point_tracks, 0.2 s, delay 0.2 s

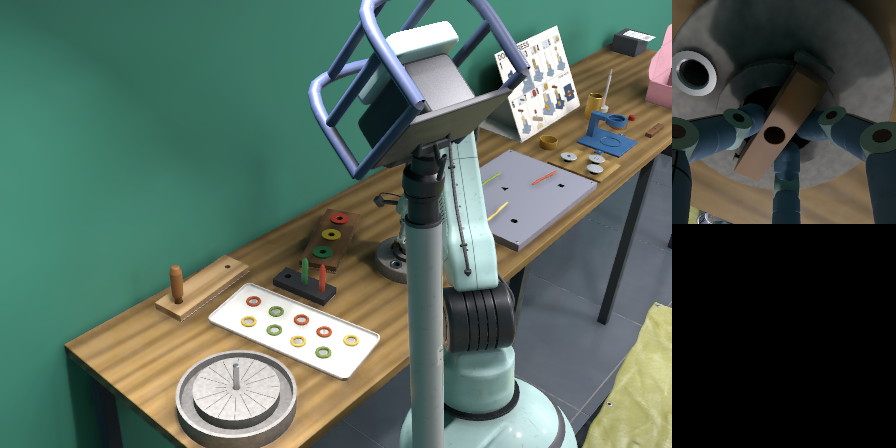R 188 51 1924, -4 86 52, 59 -40 71, 20, tips 0 -21 146, 13 10 144, -13 10 144. Base. Camera 1140, 4 -84 -54
0: (415.2, 201.7, 1.862)
1: (406.3, 247.0, 1.910)
2: (414.6, 240.4, 1.938)
3: (0.000, -0.021, 0.146)
4: (0.013, 0.010, 0.144)
5: (-0.013, 0.010, 0.144)
base: (0.000, 0.000, 0.000)

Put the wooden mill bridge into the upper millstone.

0: (416.4, 203.8, 1.872)
1: (408.3, 248.1, 1.921)
2: (412.5, 245.0, 1.936)
3: (0.000, -0.001, 0.136)
4: (-0.004, -0.002, 0.133)
5: (0.004, -0.002, 0.133)
